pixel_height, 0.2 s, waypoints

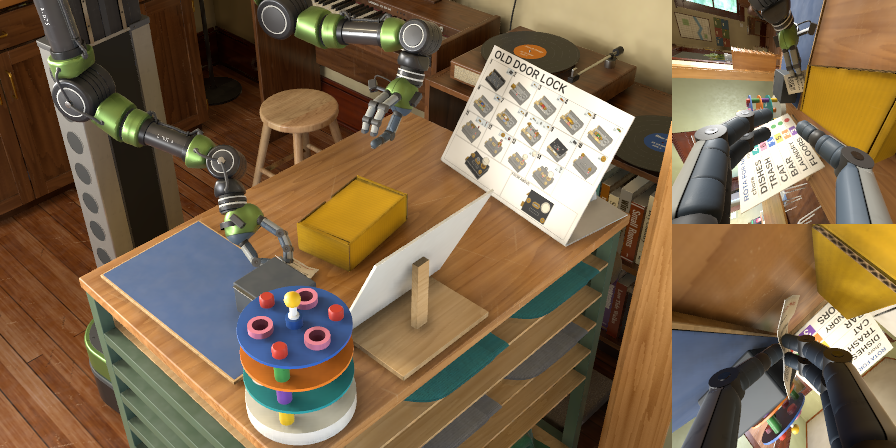R -149 1114 1368, 73 44 -52, 67 -61 42, 0, tips 0 -9 145, 12 5 146, -12 5 147. L 44 946 1566, -55 39 -74, 23 92 31, 27, tips 0 22 146, 12 -21 146, -12 -22 147. Base. Camera 1160, -2 60 80, 100 4 0

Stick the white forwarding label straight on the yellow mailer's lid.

R283259045499498498501t500508496i500494498m500494497 L373134214500500500501t500500500i500500500m500500500 B500500500
